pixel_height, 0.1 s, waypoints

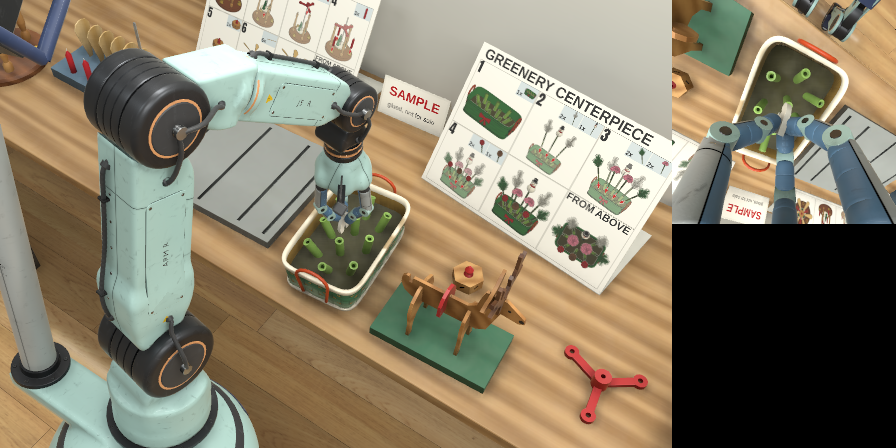R 14 978 818, 1 100 -1, -84 1 55, 1, tips 0 -12 146, 5 5 145, -6 5 145. Base. Camera 1161, 0 78 63, 100 0 0

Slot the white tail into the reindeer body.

R380233191500501501503t500517490i483489487m517489487 B500500500
